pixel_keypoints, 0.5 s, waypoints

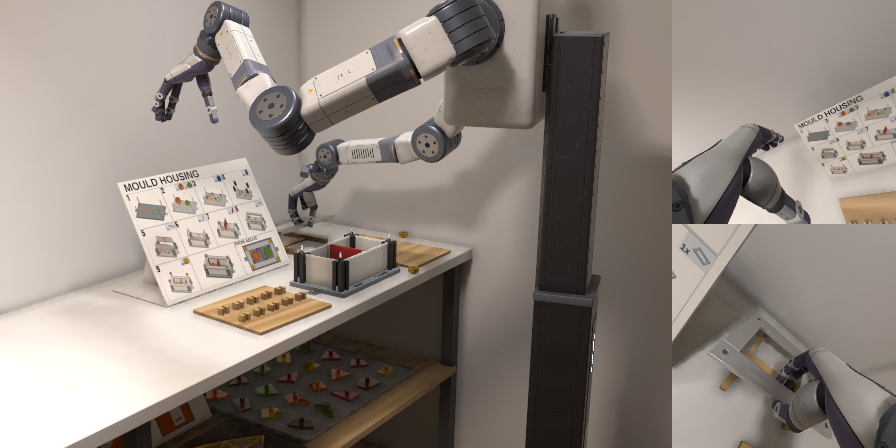R -86 -5 2421, 8 96 27, -81 -10 58, 22, tips 14 30 123, 23 66 125, 5 66 126, -10 43 56, -22 42 51. L -308 -227 1858, 0 97 25, 91 10 -39, 96, tips 15 12 123, 21 -106 124, 4 -106 125, -13 -107 122, -28 -104 102. Base. Camera 666, 0 -97 -25

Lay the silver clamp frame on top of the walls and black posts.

R481398481487464484479462480t504533486i498481493m500479490r500500500l501499500 L352253499378341500331337500 B500500500
